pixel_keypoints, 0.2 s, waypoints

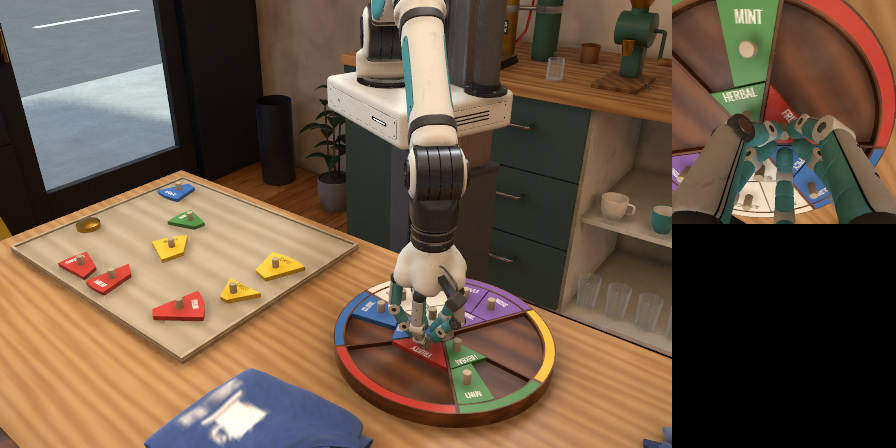R 135 156 924, 2 88 48, -73 -31 61, 17, tips 0 -16 146, 17 -5 147, 10 14 147, -9 14 147, -16 -5 146. Base. Camera 637, -3 -88 -47

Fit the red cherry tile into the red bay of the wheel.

R582535498591647496567630500t500496500i503498500m502503500r497502500l496498500
